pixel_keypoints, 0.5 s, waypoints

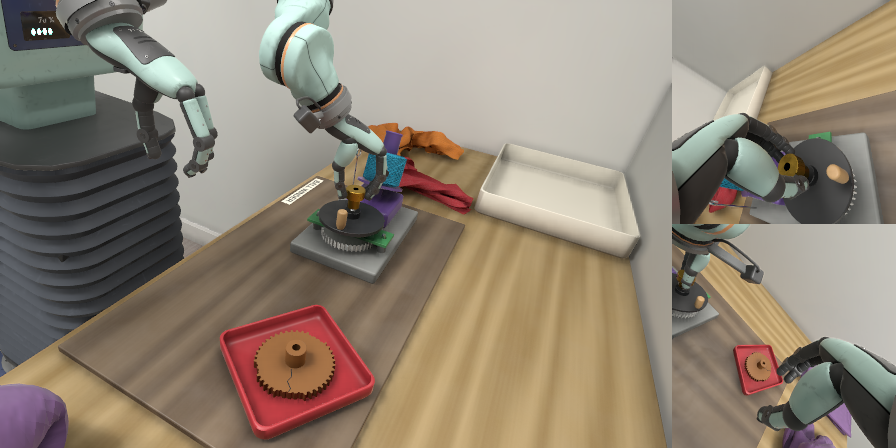R -156 -67 402, -11 85 52, 90 31 -31, 40, tips 12 13 105, 18 66 106, 4 66 105. L 30 -48 601, -12 85 52, -96 4 -28, 26, tips 14 -19 105, 19 -57 105, 4 -58 105. Base. Camera 1141, 11 -85 -52

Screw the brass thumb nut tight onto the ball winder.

R326193500315384502366410499t500500500m500500500 L539317511507440507544439511t499504500i499493500m500494500 B500500500
